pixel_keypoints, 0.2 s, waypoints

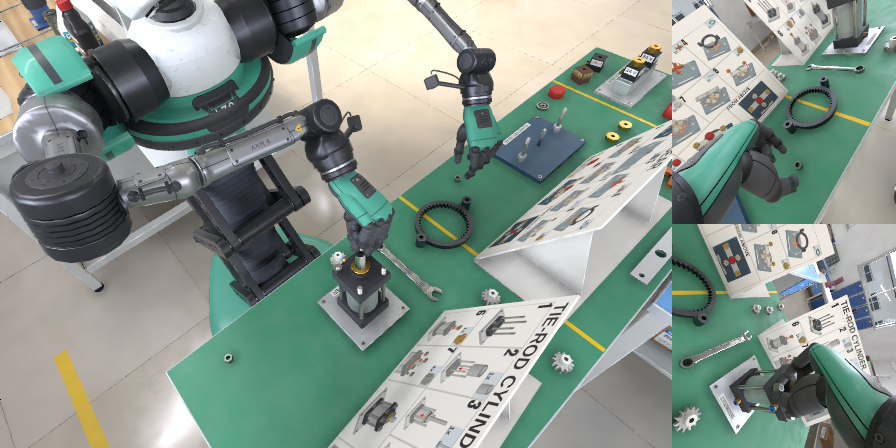R 45 38 696, -12 82 56, 87 36 -33, 1, tips 15 35 124, 16 58 125, 7 44 66, -10 41 57, -21 40 52. L 288 -130 933, -5 62 78, -24 -77 59, 21, tips 15 -21 124, 15 -72 125, 6 -43 73, -10 -40 66, -21 -39 59. Base. Camera 733, -8 -60 -80

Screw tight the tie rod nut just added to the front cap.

R548449488523529501528538499t502515495i502488496m500500499r500500499l500501500 L643349500623406498628421502t500500500i500500500m500500500r500500500l500500500
